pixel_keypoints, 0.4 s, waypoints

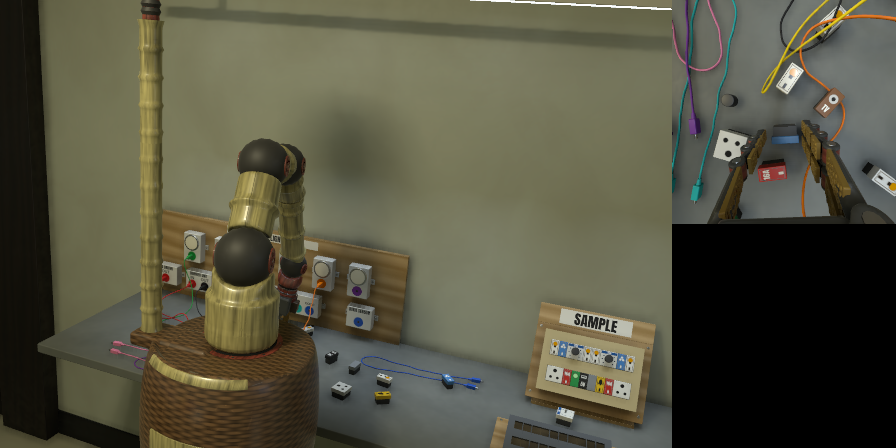R -200 381 2027, -25 92 29, 19 -25 95, 57. Base. Camera 968, 8 -96 -27

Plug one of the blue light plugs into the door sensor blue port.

R464642499437685500442670500 B500500500
